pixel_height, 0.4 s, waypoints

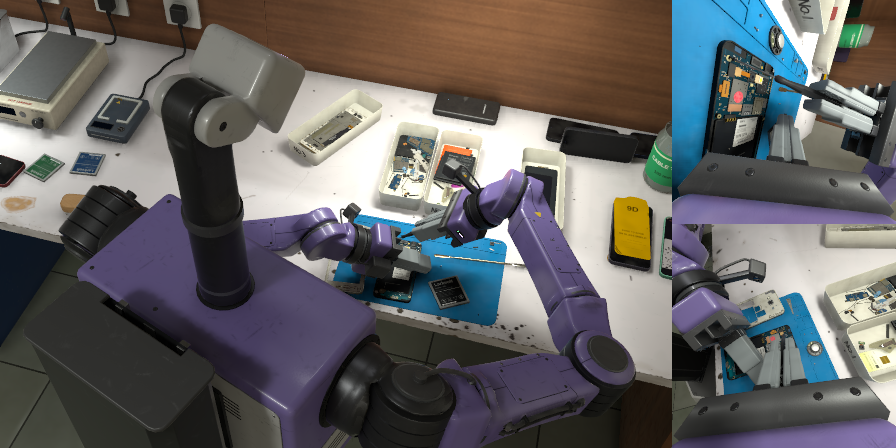R 154 1096 953, -65 71 28, 40 0 92, 7. L 153 1132 906, 88 47 7, 47 -88 -5, 0. Base. Camera 1165, 0 75 66, 100 0 0

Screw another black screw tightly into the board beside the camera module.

R423229073500500500493 L422263033500500500501 B500500500
